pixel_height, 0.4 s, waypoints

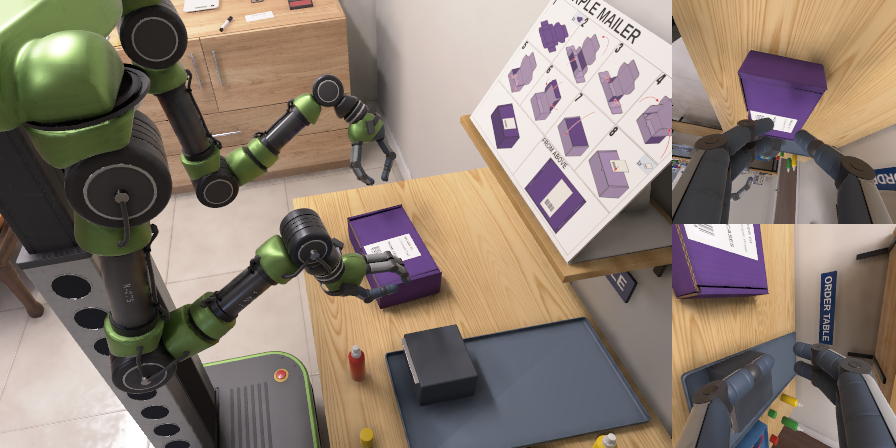R 57 760 640, 83 50 24, 48 -87 14, 20, tips 0 -19 145, 12 18 146, -12 18 146. L 39 772 980, 17 80 -58, 94 5 34, 22, tips 0 20 146, 12 -20 147, -12 -19 147. Base. Camera 945, -5 68 73, 100 8 0

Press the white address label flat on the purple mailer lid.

done
